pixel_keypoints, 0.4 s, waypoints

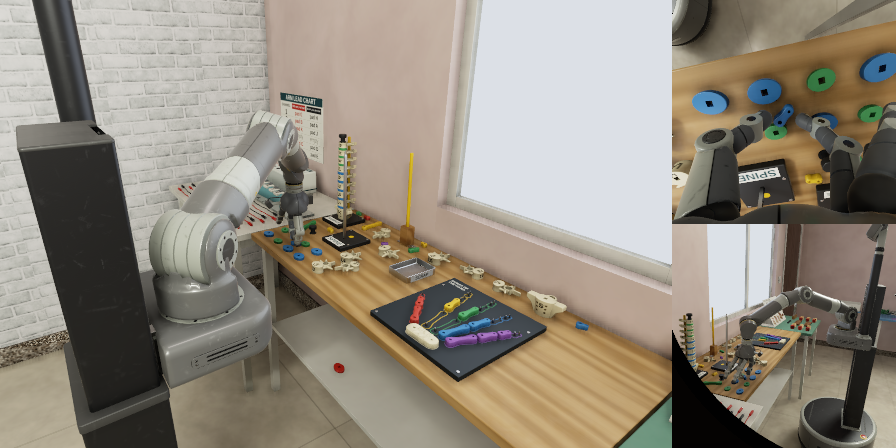R -146 46 1530, -2 91 41, -34 -39 86, 31, tips 0 -28 176, 30 124 157, 0 26 178, -30 124 157. Base. Camera 644, 0 -93 -37

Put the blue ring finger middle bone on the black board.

R458475503t500500499i500500500m500500500r500500500 B500500500
